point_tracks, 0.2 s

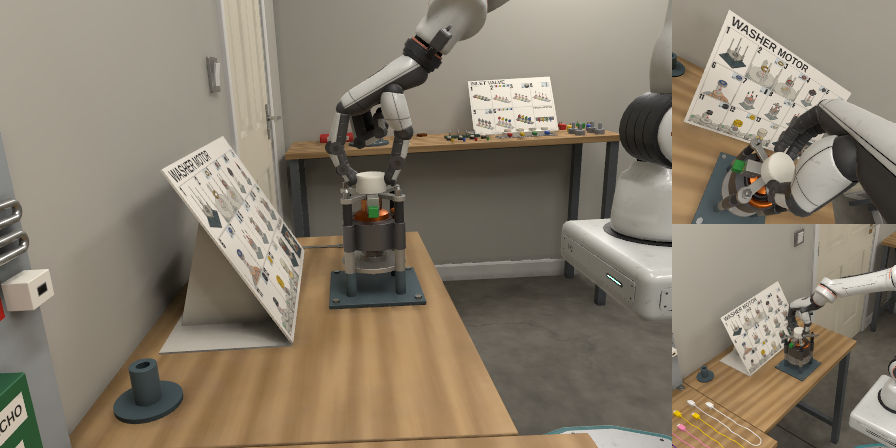R 59 -85 880, 4 96 28, -96 -4 26, 42, tips 22 35 176, 34 98 177, 9 99 178, -15 61 80, -31 59 72. Base. Camera 1165, -6 -96 -27
0: (368.8, 99.2, 0.847)
1: (388.4, 172.8, 0.872)
2: (352.1, 172.3, 0.888)
3: (0.022, 0.035, 0.176)
4: (0.034, 0.098, 0.177)
5: (0.009, 0.099, 0.178)
6: (-0.015, 0.061, 0.080)
7: (-0.031, 0.059, 0.072)
base: (0.000, 0.000, 0.000)

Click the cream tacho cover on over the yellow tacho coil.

0: (369.0, 103.8, 0.848)
1: (384.1, 177.0, 0.875)
2: (356.6, 176.6, 0.888)
3: (0.024, 0.068, 0.166)
4: (0.032, 0.082, 0.174)
5: (0.009, 0.080, 0.171)
